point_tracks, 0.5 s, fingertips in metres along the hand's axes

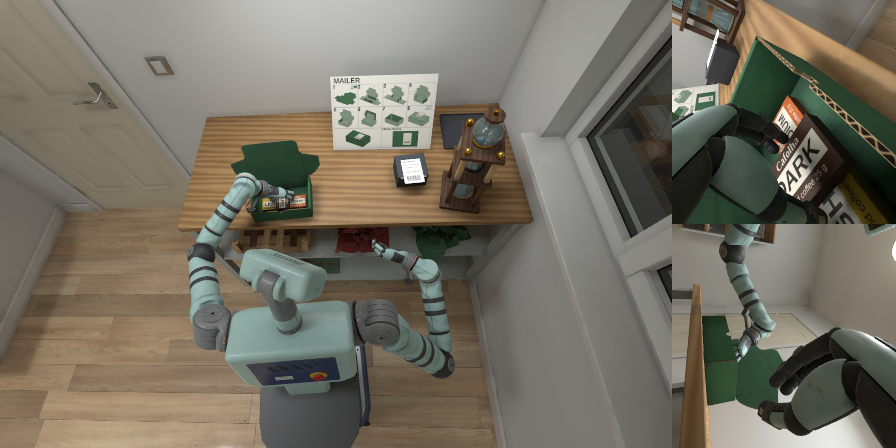R 149 71 1190, -47 -50 73, -78 -16 -61, 15, tips 13 25 104, 18 52 105, 4 55 105. L -215 -100 1338, 5 19 98, -99 11 3, 66, tips 13 1 105, 18 -78 105, 3 -78 105. Base. Camera 2001, -8 -47 -88
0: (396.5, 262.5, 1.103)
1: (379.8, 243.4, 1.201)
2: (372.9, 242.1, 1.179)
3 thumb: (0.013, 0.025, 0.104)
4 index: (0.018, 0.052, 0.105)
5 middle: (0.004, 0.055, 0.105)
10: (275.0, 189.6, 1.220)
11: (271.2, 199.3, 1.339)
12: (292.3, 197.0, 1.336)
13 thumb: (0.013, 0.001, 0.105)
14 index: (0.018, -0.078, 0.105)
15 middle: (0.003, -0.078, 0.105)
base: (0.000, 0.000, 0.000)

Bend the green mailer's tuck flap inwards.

0: (396.4, 262.5, 1.103)
1: (380.1, 243.4, 1.202)
2: (372.6, 242.1, 1.179)
3 thumb: (0.013, 0.024, 0.105)
4 index: (0.017, 0.055, 0.105)
10: (272.6, 184.7, 1.190)
11: (269.2, 195.1, 1.309)
12: (290.6, 192.3, 1.307)
13 thumb: (0.013, -0.001, 0.105)
14 index: (0.018, -0.077, 0.105)
15 middle: (0.003, -0.077, 0.105)
